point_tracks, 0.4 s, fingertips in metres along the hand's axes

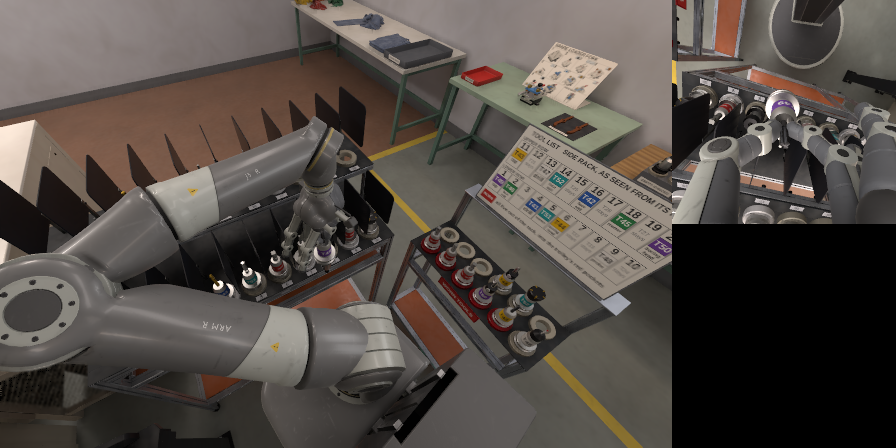R -35 32 705, 0 61 79, -72 55 -42, 3, tips 0 -14 175, 30 95 177, 0 12 177, -30 97 176. Base. Head -40 52. Camera 1842, 0 -62 -79
0: (319.4, 204.9, 0.610)
1: (324.8, 233.0, 0.710)
2: (318.3, 238.0, 0.700)
3 thumb: (0.000, -0.014, 0.175)
4 index: (0.030, 0.095, 0.177)
5 middle: (0.000, 0.012, 0.177)
6 ring: (-0.030, 0.097, 0.176)
base: (0.000, 0.000, 0.000)
head: (-0.699, 0.908)

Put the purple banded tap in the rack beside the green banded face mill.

0: (270.3, 223.9, 0.571)
1: (282.0, 250.9, 0.671)
2: (277.0, 256.9, 0.661)
3 thumb: (0.000, 0.008, 0.163)
4 index: (0.030, 0.094, 0.177)
5 middle: (0.000, -0.024, 0.156)
